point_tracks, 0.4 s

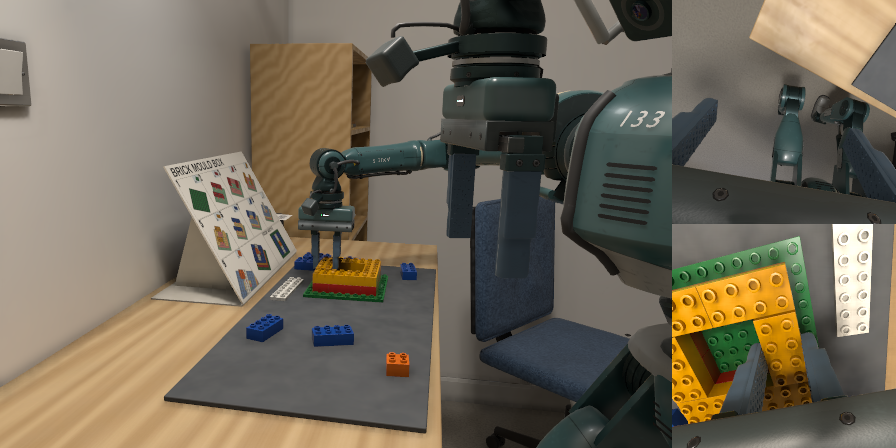R -21 82 1139, -2 98 19, -99 -5 15, 30. L 116 12 428, -2 98 20, -8 -20 98, 110. Base. Camera 368, 2 -98 -20
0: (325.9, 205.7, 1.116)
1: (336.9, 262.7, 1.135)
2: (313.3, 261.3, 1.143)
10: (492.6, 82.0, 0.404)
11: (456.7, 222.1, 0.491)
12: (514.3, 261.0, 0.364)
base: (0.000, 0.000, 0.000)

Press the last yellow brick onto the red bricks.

0: (325.7, 213.4, 1.119)
1: (329.7, 269.7, 1.141)
2: (320.2, 269.2, 1.144)
10: (491.8, 82.3, 0.404)
11: (456.1, 222.3, 0.492)
12: (513.6, 261.2, 0.365)
